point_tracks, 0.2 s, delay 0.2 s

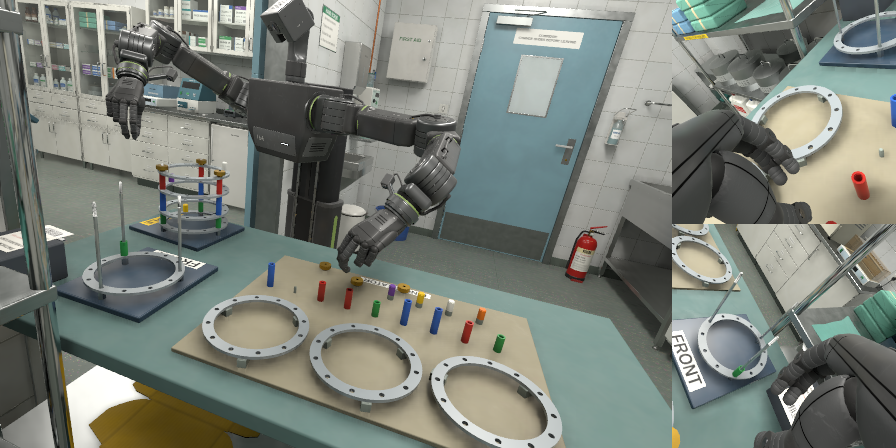R -450 -204 839, -13 94 33, 19 35 -92, 30, tips 12 18 105, 20 61 105, 5 61 105, -8 34 56, -17 33 50. L 30 71 688, -32 81 49, 74 -12 67, 22, tips 13 -22 105, 20 -57 105, 6 -57 106, -8 -34 56, -18 -33 50. Base. Camera 400, 13 -94 -33
0: (130.1, 74.0, 0.799)
1: (136.3, 130.1, 0.862)
2: (129.4, 132.8, 0.816)
3: (0.012, 0.018, 0.105)
4: (0.020, 0.061, 0.105)
5: (0.005, 0.061, 0.105)
6: (-0.008, 0.034, 0.056)
7: (-0.017, 0.033, 0.050)
10: (375.9, 207.1, 0.628)
11: (359.6, 259.7, 0.702)
12: (343.2, 264.0, 0.673)
13: (0.013, -0.022, 0.105)
14: (0.020, -0.057, 0.105)
15: (0.006, -0.057, 0.106)
16: (-0.008, -0.034, 0.056)
17: (-0.018, -0.033, 0.050)
base: (0.000, 0.000, 0.000)

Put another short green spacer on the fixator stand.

0: (130.1, 74.0, 0.799)
1: (136.2, 130.1, 0.861)
2: (129.4, 132.8, 0.816)
4: (0.020, 0.060, 0.105)
5: (0.005, 0.060, 0.105)
10: (407.2, 240.2, 0.642)
11: (389.3, 288.7, 0.715)
12: (374.4, 294.1, 0.688)
16: (-0.008, -0.034, 0.055)
17: (-0.018, -0.033, 0.049)
